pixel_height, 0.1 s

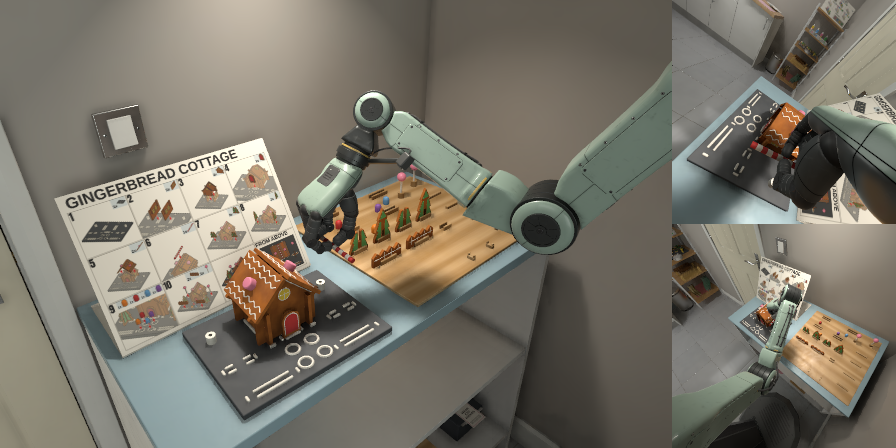R -27 503 780, 1 100 1, -83 1 -56, 0, tips 22 44 128, 25 67 130, 8 53 78, -13 50 69. Camera 631, -2 50 87, 100 4 0

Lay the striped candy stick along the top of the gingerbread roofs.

R307247143500502502501t500502499i500497499m500500500r500500500
